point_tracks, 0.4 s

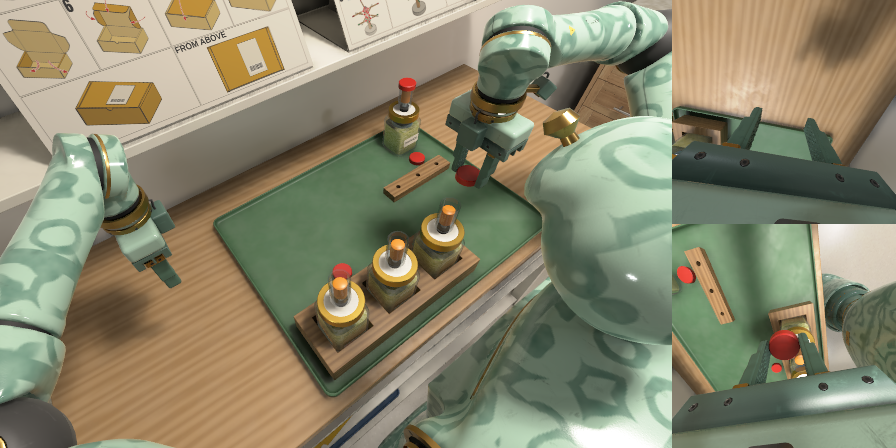R 225 -88 600, 4 61 79, 59 63 -51, 40. L -276 65 573, 3 62 79, -59 -63 51, 60. Base. Camera 662, -4 -61 -79
0: (491.3, 109.3, 0.505)
1: (455.5, 161.1, 0.615)
2: (483.4, 180.8, 0.585)
10: (126.9, 216.2, 0.479)
11: (155.1, 247.0, 0.594)
12: (172.2, 281.1, 0.553)
base: (0.000, 0.000, 0.000)

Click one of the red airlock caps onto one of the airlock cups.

0: (480.1, 126.0, 0.477)
1: (446.8, 179.3, 0.585)
2: (470.7, 197.2, 0.559)
10: (126.9, 216.2, 0.479)
11: (155.1, 247.0, 0.594)
12: (172.2, 281.0, 0.553)
